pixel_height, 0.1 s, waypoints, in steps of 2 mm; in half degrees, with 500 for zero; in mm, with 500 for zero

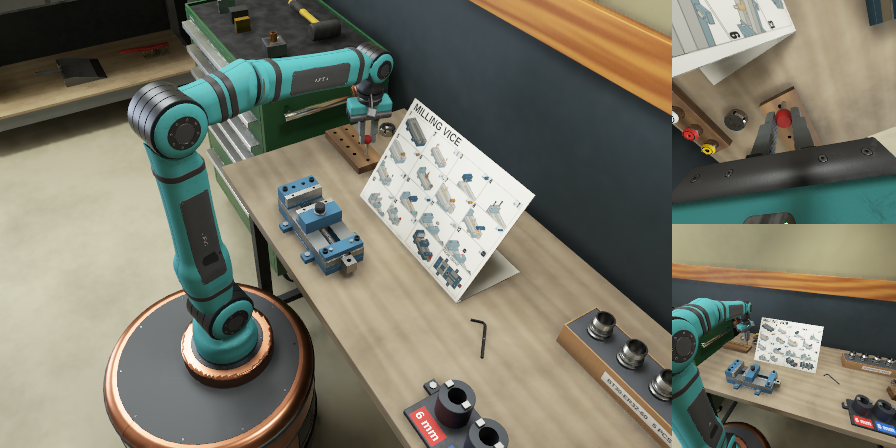R 95 905 1264, 0 100 0, -97 0 -23, 20. Camera 1842, 1 70 72, 100 -1 0

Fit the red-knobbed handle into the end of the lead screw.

R360150482500498500480
